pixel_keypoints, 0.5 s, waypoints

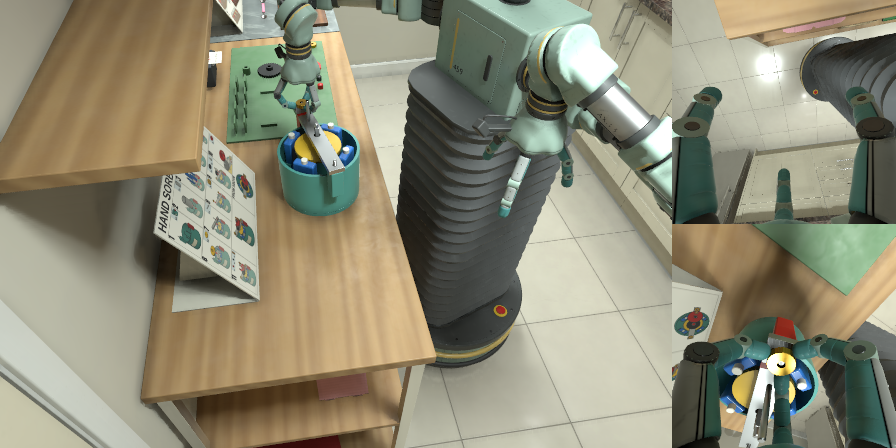R -84 -300 1236, 1 66 75, 99 -12 8, 28, tips 0 -25 132, 19 8 132, -19 8 130. L 323 -77 846, 3 66 75, -47 -65 59, 142, tips 0 82 147, 71 -41 147, -71 -41 147. Base. Camera 1780, -3 -66 -75

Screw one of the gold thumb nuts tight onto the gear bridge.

R462261499460330493472319506t500500500i500500500m500499500 L701351500651395500715477500t500500500i500500500m500500500 B500500500
